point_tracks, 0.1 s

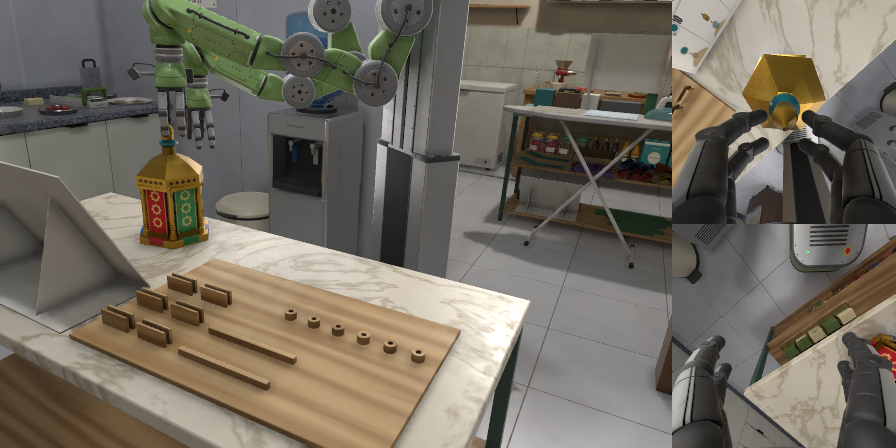R -400 -250 1516, -3 94 35, 42 33 -84, 126, tips 18 -74 147, 18 74 147, -18 74 147, -18 -74 147. L -375 -222 1195, -3 94 35, -21 -35 91, 38, tips 19 27 147, 18 -27 147, -18 -26 146, -18 26 146. Base. Camera 1315, 3 -94 -35
0: (196.8, 96.9, 1.473)
1: (194.8, 133.8, 1.577)
2: (204.5, 143.4, 1.454)
3: (0.018, -0.074, 0.147)
4: (0.018, 0.074, 0.147)
5: (-0.018, 0.074, 0.147)
6: (-0.018, -0.074, 0.147)
10: (169.7, 74.0, 1.153)
11: (174.9, 125.3, 1.222)
12: (173.0, 129.8, 1.169)
13: (0.019, 0.027, 0.147)
14: (0.018, -0.027, 0.147)
15: (-0.018, -0.026, 0.146)
16: (-0.018, 0.026, 0.146)
base: (0.000, 0.000, 0.000)

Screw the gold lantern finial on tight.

0: (196.7, 96.9, 1.473)
1: (194.7, 133.9, 1.578)
2: (204.4, 143.5, 1.454)
10: (168.9, 73.5, 1.160)
11: (168.1, 124.8, 1.223)
12: (178.5, 128.7, 1.182)
